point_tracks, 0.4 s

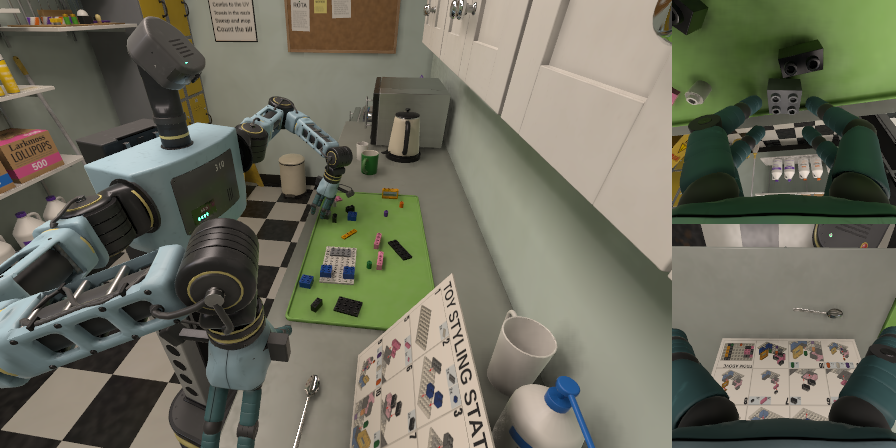R -104 222 415, 0 83 55, 12 -55 83, 112, tips 19 -95 113, 19 94 113, -19 94 113, -19 -94 113. L -54 -53 1170, -29 74 61, -32 52 -79, 43, tips 18 30 131, 19 -30 131, -19 -29 131, -19 29 131. Base. Camera 636, 0 -83 -55
0: (239.0, 334.7, 0.349)
1: (235.3, 452.3, 0.361)
2: (269.5, 349.8, 0.470)
3: (0.019, -0.095, 0.113)
4: (0.019, 0.094, 0.113)
5: (-0.019, 0.094, 0.113)
6: (-0.019, -0.094, 0.113)
10: (329.3, 181.5, 1.097)
11: (316.9, 212.7, 1.145)
12: (323.1, 204.3, 1.195)
13: (0.018, 0.030, 0.131)
14: (0.019, -0.030, 0.131)
15: (-0.019, -0.029, 0.131)
16: (-0.019, 0.029, 0.131)
base: (0.000, 0.000, 0.000)

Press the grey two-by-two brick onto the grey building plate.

0: (238.9, 334.7, 0.349)
1: (235.3, 452.4, 0.361)
2: (269.5, 349.9, 0.470)
10: (329.3, 182.1, 1.098)
11: (317.7, 212.4, 1.152)
12: (322.6, 205.7, 1.191)
13: (0.018, 0.018, 0.130)
14: (0.019, -0.018, 0.130)
15: (-0.019, -0.017, 0.131)
16: (-0.019, 0.018, 0.131)
